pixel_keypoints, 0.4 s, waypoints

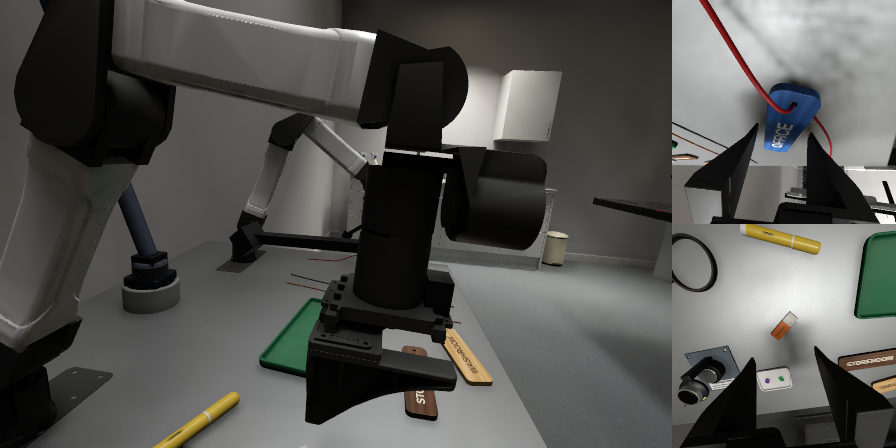R -11 139 298, -11 97 21, 16 -19 97, 75. L 126 115 930, 25 95 -20, 77 -7 64, 64. Camera 317, 6 -98 -21

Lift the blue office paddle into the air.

L533499501550557490538562514
